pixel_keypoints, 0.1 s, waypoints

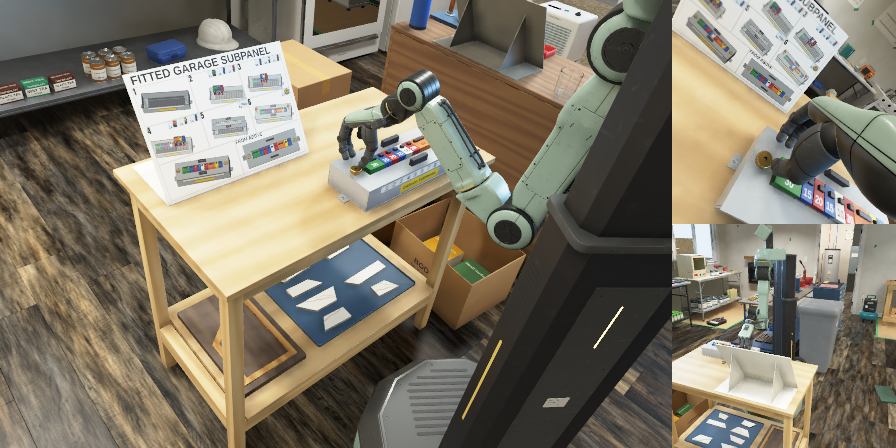R 51 -164 1291, -11 76 65, -66 -54 52, 29, tips 20 34 148, 30 83 150, 8 83 150, -13 49 80. Base. Camera 797, 10 -76 -64

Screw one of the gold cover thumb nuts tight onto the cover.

R524344491525417490510400493t500496501i501500500m500499500r500500500
